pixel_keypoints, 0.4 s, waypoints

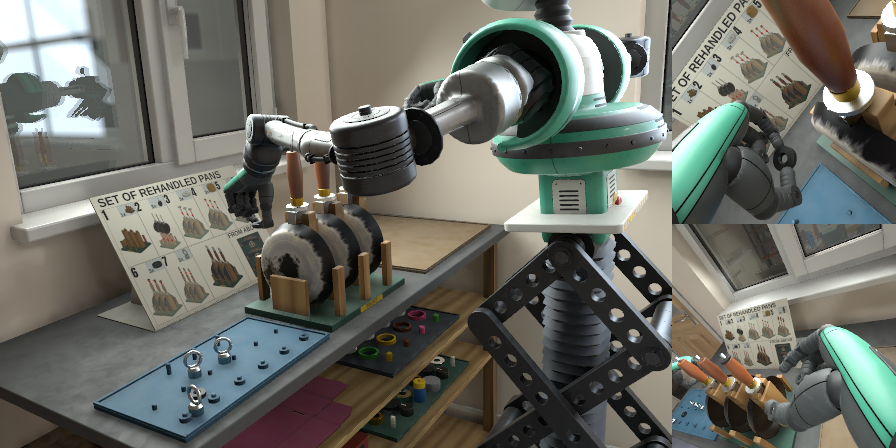R 192 -271 1450, -47 67 -58, -82 -10 56, 21, tips 14 22 125, 15 72 126, 6 43 74, -10 40 66, -22 39 59. L -148 9 1172, 5 97 24, 55 17 -81, 13, tips 17 -27 107, 17 -65 108, 6 -45 63, -10 -43 56, -22 -42 51. Base. Camera 490, -6 -97 -25

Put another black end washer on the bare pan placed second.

R598288500t500500500i500500500m500500500r500500500l500501500 L429296502437391507432391497t500496498i500506498m500500500r500501500l500500500 B500500500
